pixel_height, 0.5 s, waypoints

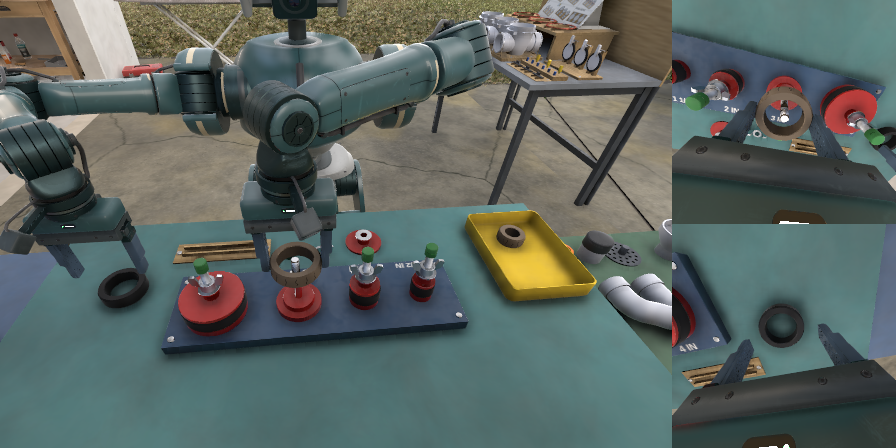R -364 410 374, 0 100 0, -100 0 -10, 91. L -55 351 335, 0 100 0, -99 0 -10, 73. Base. Camera 473, 0 65 76, 100 -1 0

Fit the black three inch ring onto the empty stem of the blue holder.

R108266063500500500500 L341220181500500500489 B500500500
